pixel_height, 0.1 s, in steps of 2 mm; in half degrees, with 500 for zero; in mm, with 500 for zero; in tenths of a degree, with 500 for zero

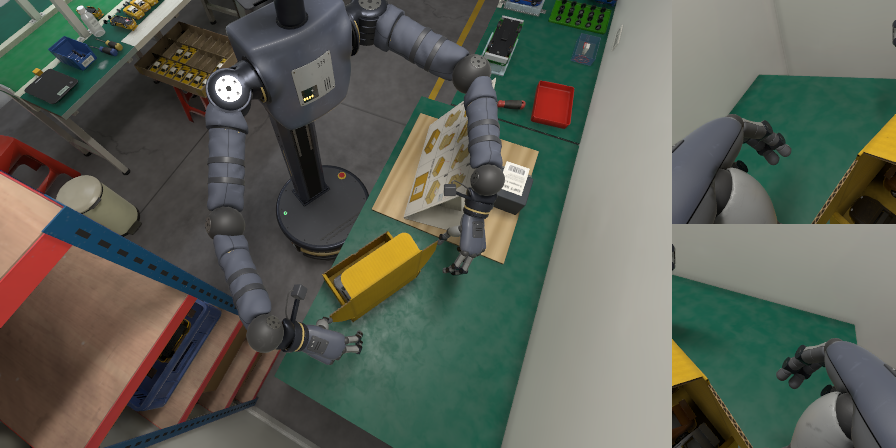R -32 822 84, 28 90 34, 85 -6 -52, 65, tips 12 6 124, 24 87 126, 6 87 125, -10 41 65, -22 39 59. L 240 821 268, -42 90 -13, -17 7 98, 66, tips 12 -6 124, 24 -86 125, 6 -87 125, -10 -40 66, -22 -39 59. Base. Camera 1815, -5 91 41, 100 6 0

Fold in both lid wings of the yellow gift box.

R341320496499501499499t504501500i500501500m500500500r500500500l500500500 L437252496499499501498t505498501i500500500m500500500r500500500l501500499 B500500500
